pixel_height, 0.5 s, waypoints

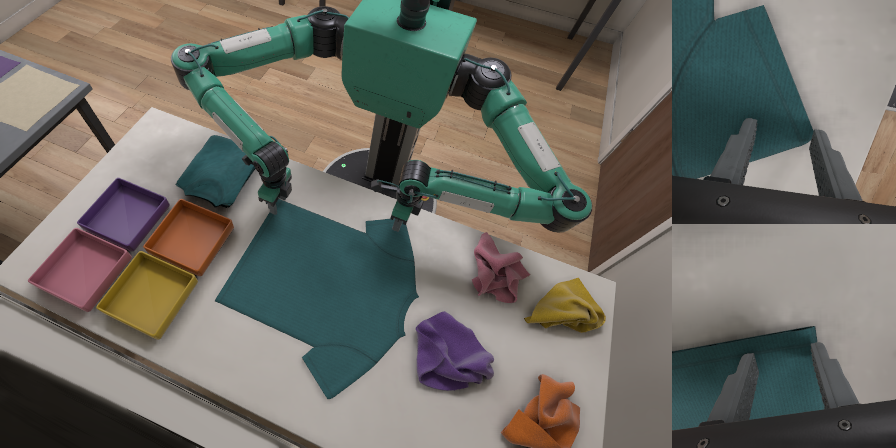R -133 1020 658, 0 100 1, 41 -1 91, 46. L 230 1018 608, -1 100 0, 41 0 91, 46. Base. Camera 1049, 3 86 50, 100 -4 0

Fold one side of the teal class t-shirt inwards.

R278205015500500500500 L398222017500500500500 B500500500
